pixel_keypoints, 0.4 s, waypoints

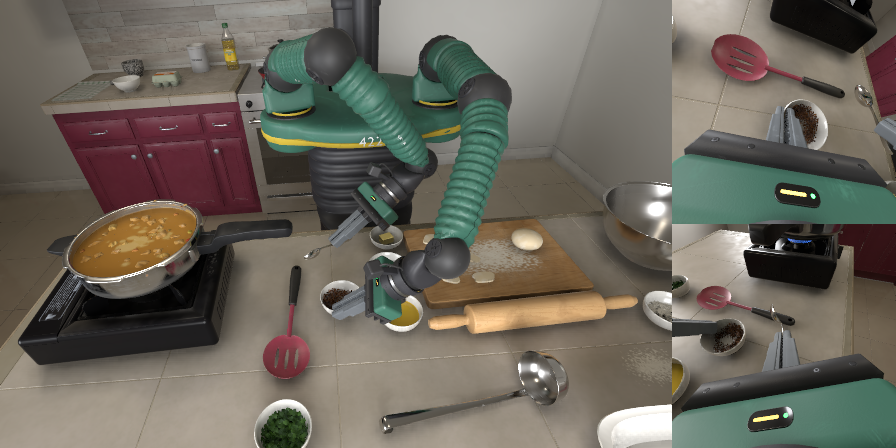R 0 38 860, -73 67 13, -49 -65 58, 2. L 8 176 746, -65 47 60, 5 -76 65, 5. Base. Camera 626, -5 -80 -60

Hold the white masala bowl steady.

R518478493480514548480506542 L546595500503621497503634503 B500500500
